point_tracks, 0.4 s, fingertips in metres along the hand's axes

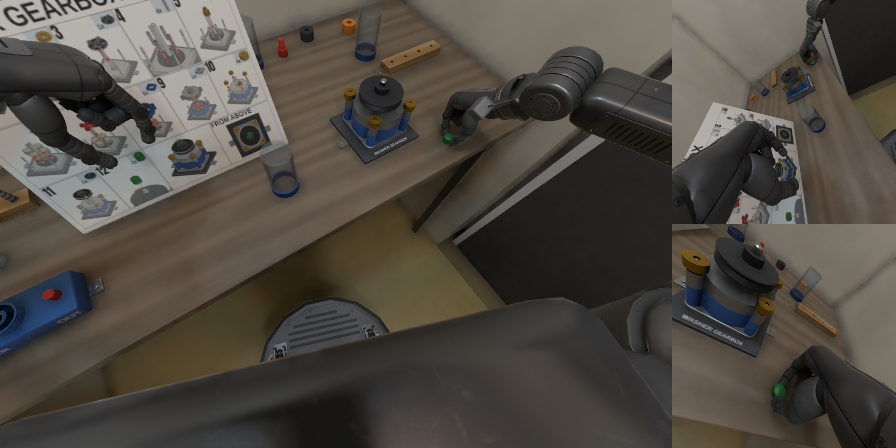R 256 -200 569, -3 40 91, -35 -86 37, 7, tips 15 30 124, 16 60 125, 7 44 68, -9 41 60, -21 40 54. L -257 -96 309, -2 40 92, -67 68 -31, 21, tips 15 -21 125, 15 -72 126, 6 -43 74, -10 -40 66, -21 -39 60. Base. Head -12 59. Camera 448, 3 -40 -91
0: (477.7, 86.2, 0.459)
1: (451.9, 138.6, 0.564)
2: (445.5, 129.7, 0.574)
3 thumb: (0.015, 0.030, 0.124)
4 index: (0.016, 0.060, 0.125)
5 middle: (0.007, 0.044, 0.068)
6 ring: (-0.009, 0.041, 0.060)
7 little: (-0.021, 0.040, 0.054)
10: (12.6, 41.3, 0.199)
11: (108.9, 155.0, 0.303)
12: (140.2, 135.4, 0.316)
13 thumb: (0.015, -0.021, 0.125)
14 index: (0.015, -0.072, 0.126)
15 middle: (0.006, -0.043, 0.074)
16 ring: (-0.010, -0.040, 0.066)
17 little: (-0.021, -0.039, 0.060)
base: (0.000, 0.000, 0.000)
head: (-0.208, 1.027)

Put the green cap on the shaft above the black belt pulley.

0: (481.7, 65.8, 0.427)
1: (452.7, 124.3, 0.533)
2: (447.6, 117.6, 0.540)
3 thumb: (0.015, 0.036, 0.123)
4 index: (0.016, 0.056, 0.125)
5 middle: (0.007, 0.044, 0.067)
6 ring: (-0.010, 0.041, 0.059)
10: (12.8, 41.2, 0.199)
11: (108.9, 154.9, 0.303)
12: (140.2, 135.4, 0.316)
